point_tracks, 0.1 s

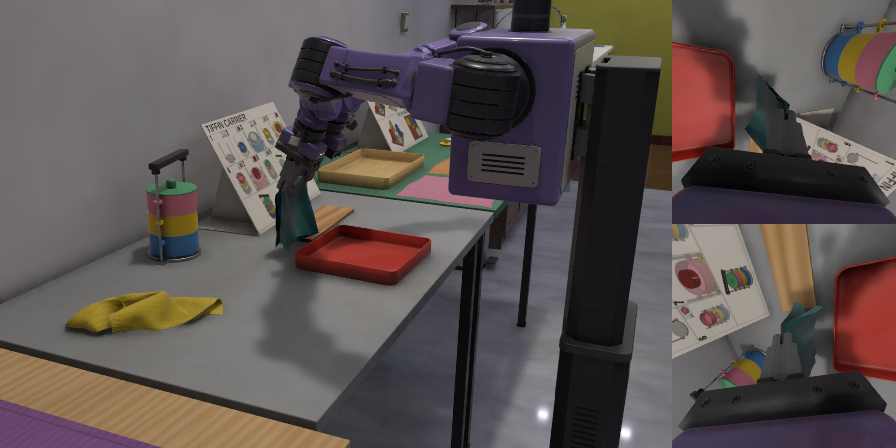R -67 -115 1715, -39 81 44, 81 53 -25, 3. L -111 -87 1624, -39 81 45, -81 -53 24, 3. Base. Camera 577, 1 -95 -30
0: (325.9, 128.6, 1.662)
1: (302.2, 170.9, 1.718)
2: (310.0, 175.9, 1.713)
10: (304.4, 136.6, 1.571)
11: (280.1, 180.8, 1.627)
12: (288.5, 186.2, 1.622)
base: (0.000, 0.000, 0.000)

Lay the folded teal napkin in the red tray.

0: (327.9, 132.6, 1.662)
1: (304.5, 174.8, 1.718)
2: (311.4, 179.3, 1.713)
10: (306.0, 141.1, 1.572)
11: (281.6, 185.2, 1.629)
12: (289.1, 190.2, 1.623)
